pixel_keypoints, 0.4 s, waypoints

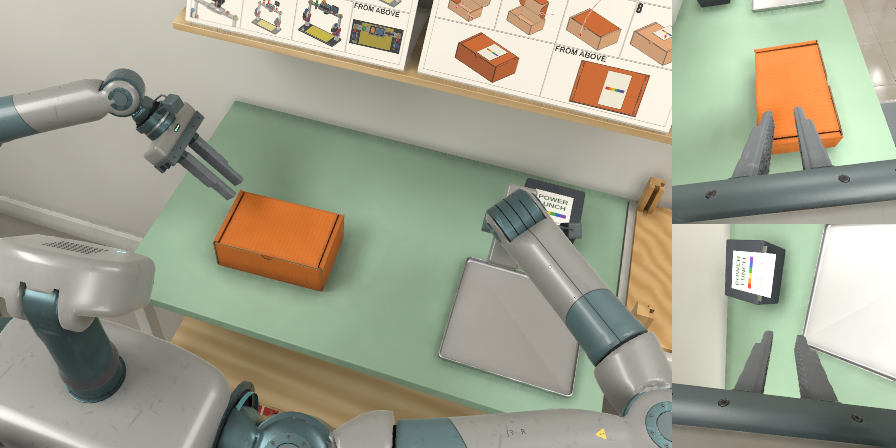R 302 19 1270, 17 10 98, -27 96 -5, 29. L -199 -73 1360, 67 61 42, -29 74 -61, 27. Base. Camera 1157, 1 -63 -78

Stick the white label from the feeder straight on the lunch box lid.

R711541544714501532705543543 L347380500 B500500500
